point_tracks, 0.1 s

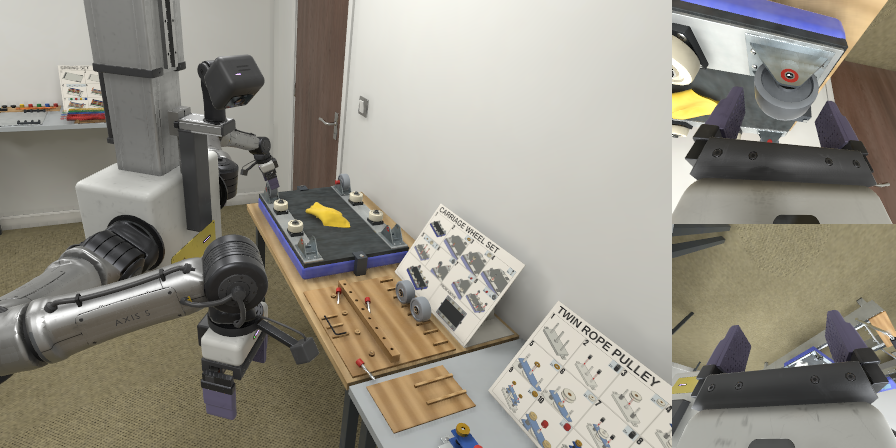R -134 212 643, -7 88 46, -24 43 -87, 94. L -278 -184 2016, 22 80 55, -39 -45 81, 88. Base. Camera 932, 7 -88 -46
0: (234.7, 307.3, 0.588)
1: (253.4, 349.5, 0.693)
2: (218.6, 409.6, 0.594)
10: (261.9, 155.8, 1.949)
11: (267.0, 175.8, 2.059)
12: (274.0, 185.2, 1.972)
base: (0.000, 0.000, 0.000)

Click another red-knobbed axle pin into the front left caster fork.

0: (234.6, 307.4, 0.588)
1: (253.4, 349.6, 0.693)
2: (218.5, 409.7, 0.594)
10: (261.9, 151.0, 1.940)
11: (267.0, 171.3, 2.050)
12: (274.0, 180.6, 1.962)
